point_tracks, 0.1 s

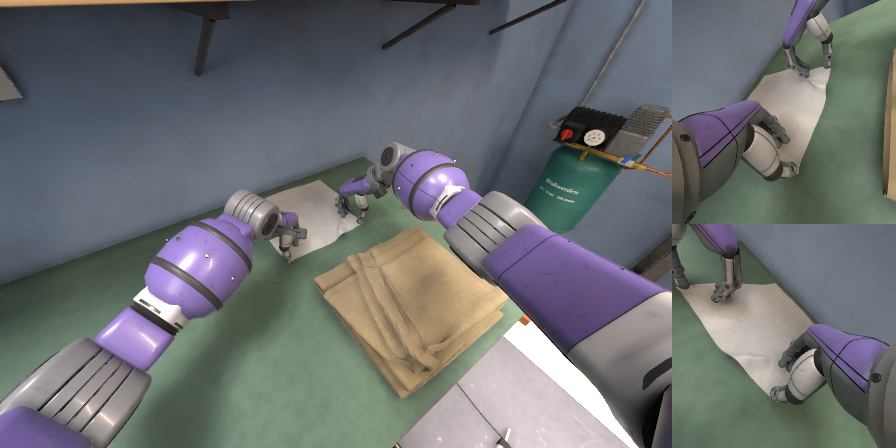R 43 -23 744, 0 74 67, -83 -38 41, 33, tips 15 22 125, 21 69 125, 4 70 125, -13 68 122. L -110 60 653, 0 74 67, -14 67 -73, 31, tips 15 -23 124, 21 -69 125, 4 -70 125, -12 -68 122. Base. Head -18 42. Camera 496, 0 -74 -67
0: (352.3, 178.0, 0.664)
1: (358.5, 218.3, 0.733)
2: (342.3, 211.4, 0.755)
3: (0.015, 0.022, 0.125)
4: (0.021, 0.069, 0.125)
5: (0.004, 0.070, 0.125)
6: (-0.013, 0.068, 0.122)
10: (283.4, 209.8, 0.572)
11: (287.1, 255.6, 0.634)
12: (292.5, 240.1, 0.672)
13: (0.015, -0.023, 0.124)
14: (0.021, -0.069, 0.125)
15: (0.004, -0.070, 0.125)
16: (-0.012, -0.068, 0.122)
base: (0.000, 0.000, 0.000)
head: (-0.316, 0.734)

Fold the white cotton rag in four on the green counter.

0: (350.8, 179.7, 0.669)
1: (352.4, 217.6, 0.745)
2: (345.4, 214.6, 0.754)
3: (0.017, 0.045, 0.118)
4: (0.021, 0.057, 0.122)
5: (0.004, 0.064, 0.123)
6: (-0.013, 0.064, 0.122)
10: (283.9, 210.9, 0.578)
11: (289.1, 251.8, 0.650)
12: (291.4, 245.2, 0.666)
13: (0.017, -0.045, 0.118)
14: (0.021, -0.058, 0.122)
15: (0.004, -0.064, 0.123)
16: (-0.012, -0.065, 0.122)
head: (-0.314, 0.732)
